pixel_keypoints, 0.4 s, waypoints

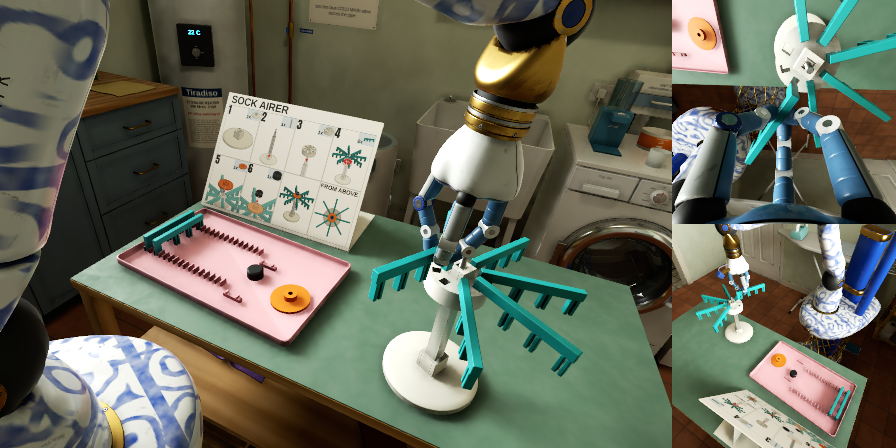R 125 33 442, -17 83 53, 57 52 -63, 4, tips 0 -16 146, 5 4 145, -7 4 144. Camera 514, 8 -85 -53

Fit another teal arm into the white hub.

R641410512595539513614560506t500522488i489482488m508483491
